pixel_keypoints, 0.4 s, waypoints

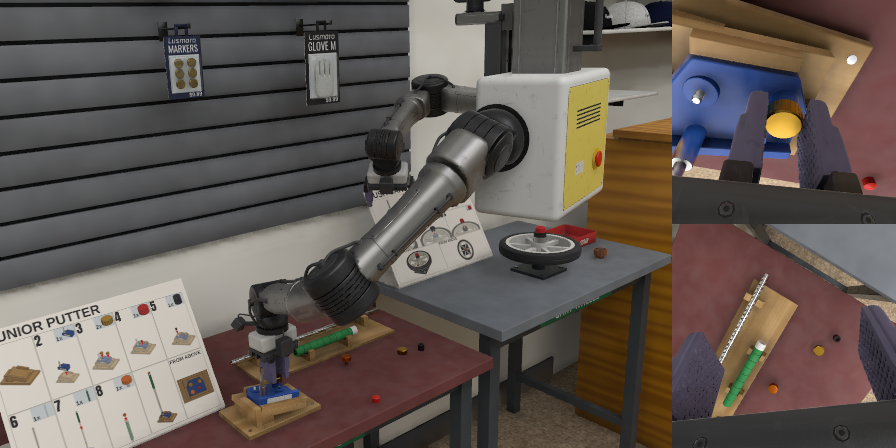R 139 -63 1701, 14 72 68, 98 2 -21, 94. L -132 324 1456, 4 96 26, 72 -21 66, 24. Base. Camera 774, -4 -96 -27

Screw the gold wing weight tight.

R549406500 L435643500450713503428727497 B500500500
